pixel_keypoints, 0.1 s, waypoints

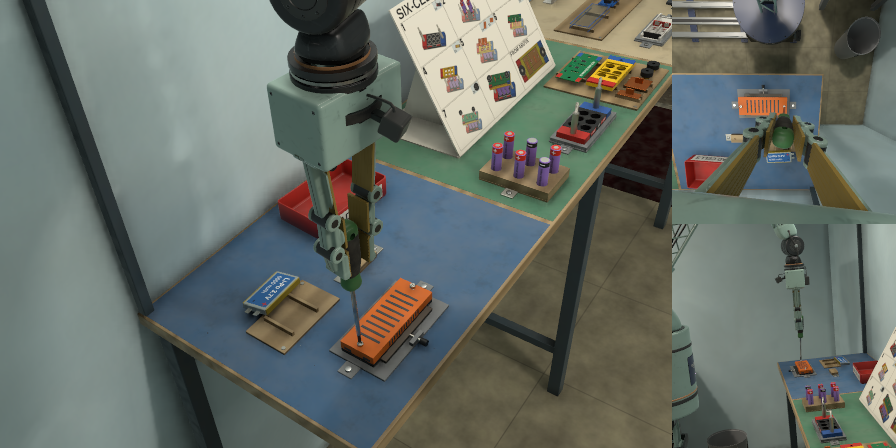R 17 31 864, 8 77 63, -71 49 -51, 30. Base. Camera 771, -8 -77 -63

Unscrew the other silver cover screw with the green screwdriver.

R507414499521529488506538510 B500500500
